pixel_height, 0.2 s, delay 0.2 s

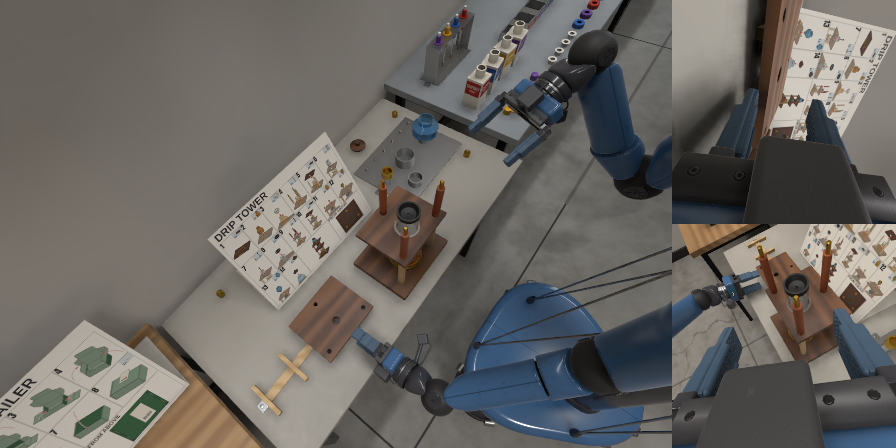R 245 595 508, -74 53 -41, -48 0 88, 94. L -55 945 205, -76 18 63, -15 -98 11, 50. Base. Camera 988, -11 86 49, 99 12 0

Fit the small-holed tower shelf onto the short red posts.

R491142393 L354334030500500500500 B500500500
